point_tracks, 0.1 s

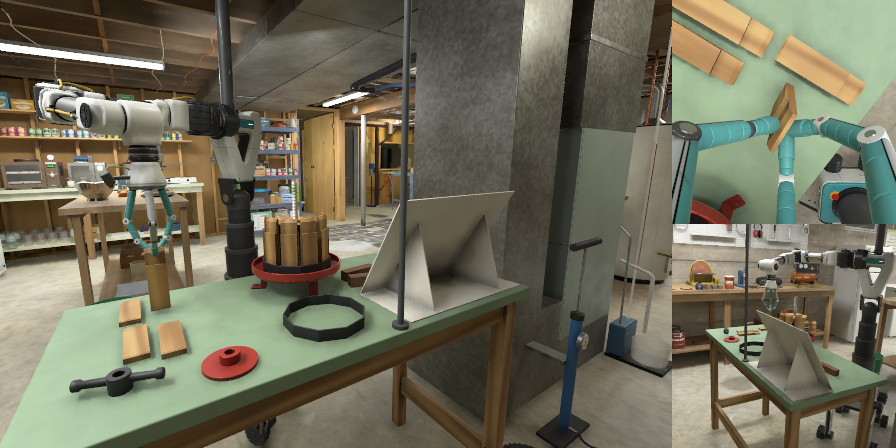R -422 62 765, 1 98 17, -53 -14 84, 3, tips 0 -11 198, 4 5 197, -4 5 197. Base. Camera 342, -1 -98 -18
0: (147.8, 198.1, 0.744)
1: (153.9, 250.7, 0.755)
2: (153.2, 248.6, 0.774)
3: (0.000, -0.011, 0.198)
4: (0.004, 0.005, 0.197)
5: (-0.004, 0.005, 0.197)
base: (0.000, 0.000, 0.000)

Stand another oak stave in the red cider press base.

0: (146.9, 188.6, 0.740)
1: (153.2, 242.0, 0.747)
2: (152.2, 239.2, 0.776)
3: (0.000, 0.009, 0.191)
4: (-0.014, -0.008, 0.187)
5: (0.014, -0.008, 0.187)
